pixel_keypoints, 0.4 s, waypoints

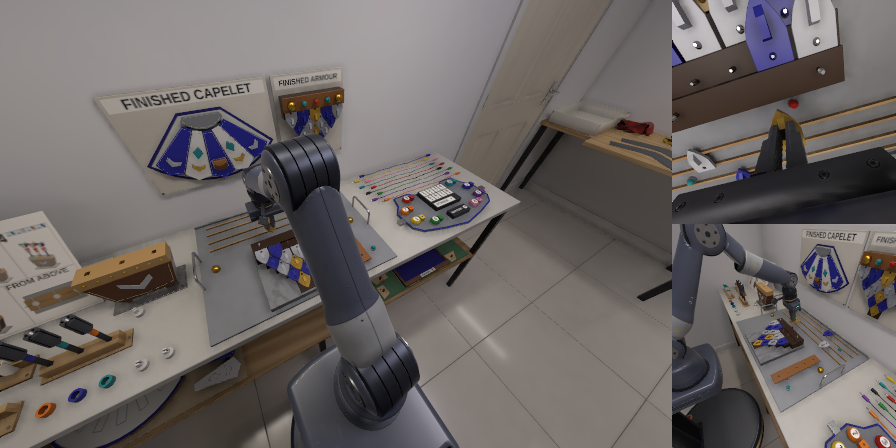R -236 2 802, -9 58 81, -88 33 -33, 8. Base. Camera 675, 0 -70 -72

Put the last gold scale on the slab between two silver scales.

R445487430451517436447520440 B500500500
